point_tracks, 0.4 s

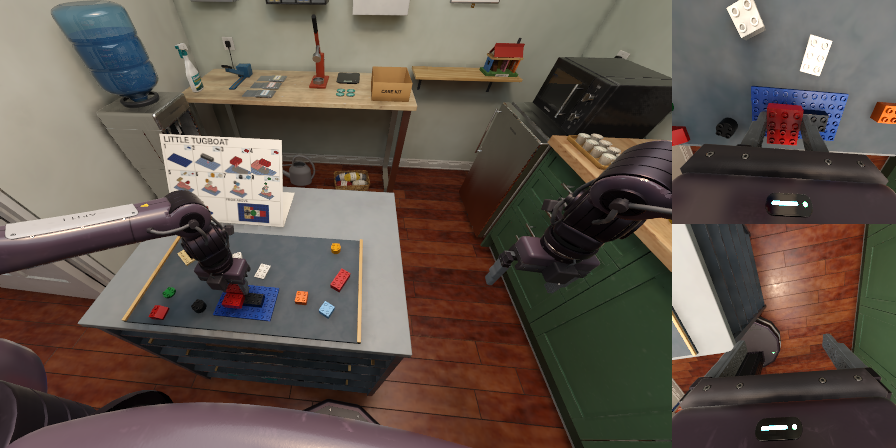R 391 123 509, 0 67 74, 99 12 -10, 110. L -274 176 656, 0 67 74, 99 8 -7, 46. Base. Camera 668, 0 -67 -75
0: (559.3, 247.8, 0.420)
1: (487.5, 277.1, 0.516)
2: (553.2, 285.8, 0.502)
10: (218.6, 263.4, 0.567)
11: (246.3, 288.6, 0.654)
12: (222.8, 286.3, 0.659)
base: (0.000, 0.000, 0.000)

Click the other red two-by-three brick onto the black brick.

0: (559.4, 247.9, 0.420)
1: (487.6, 277.1, 0.516)
2: (553.3, 285.9, 0.502)
10: (219.3, 265.4, 0.568)
11: (245.1, 290.1, 0.655)
12: (225.1, 288.1, 0.659)
